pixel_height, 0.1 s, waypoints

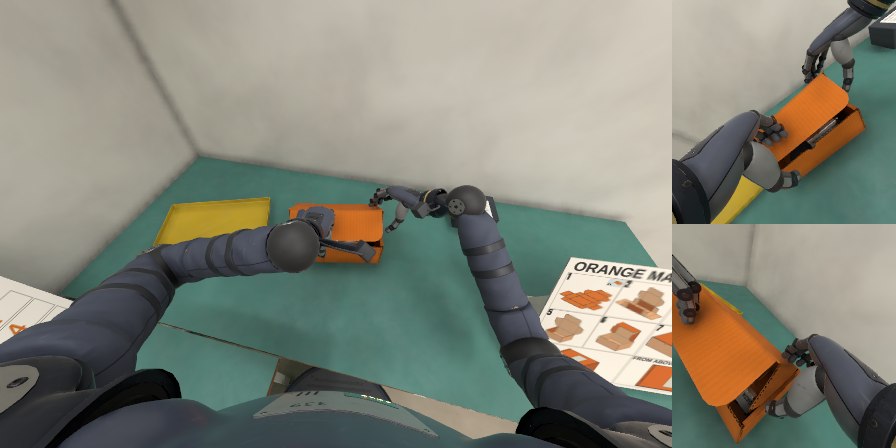R 127 478 408, -40 92 5, -42 -23 88, 71, tips 15 3 124, 21 90 125, 5 89 125, -13 91 122, -27 91 109. L -25 440 302, 2 99 16, -15 17 -97, 55, tips 15 -12 124, 21 -82 126, 4 -82 125, -12 -83 122, -27 -84 109. Base. Head 5 52. Camera 629, 0 78 62, 100 0 0

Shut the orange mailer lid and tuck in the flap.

R380215150500500501498t500500500i500498500m499500500r500500500l500501500 L325241152517500497501t500501500i500500500m500500500l500500500 E501500
